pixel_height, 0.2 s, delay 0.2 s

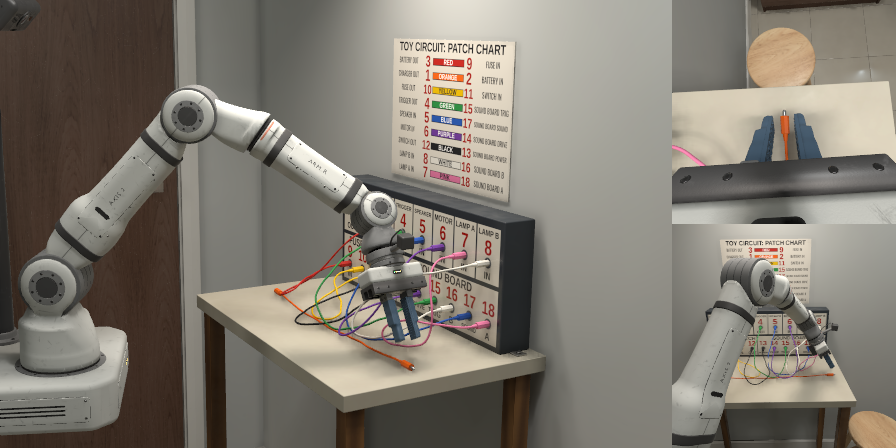R 127 527 1607, 25 86 -43, -86 0 -51, 22. Base. Camera 592, 0 20 98, 100 -1 0

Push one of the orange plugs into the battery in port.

R405354024501504501500
